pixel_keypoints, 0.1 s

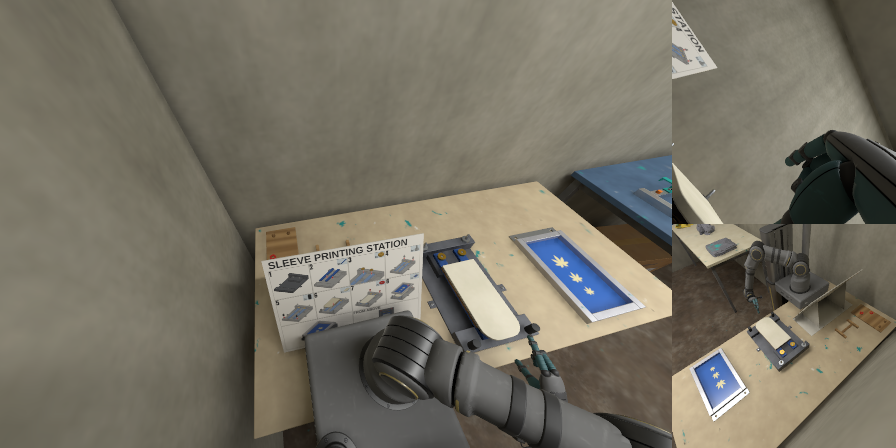R 464 315 550, 7 -43 90, -2 -90 -43, 55, tips 13 -5 104, 13 86 105, 5 37 72. Base. Camera 736, 0 -64 -77

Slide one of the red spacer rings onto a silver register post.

R728775500680705503693672497t500495499i499502499m501499491 B500500500
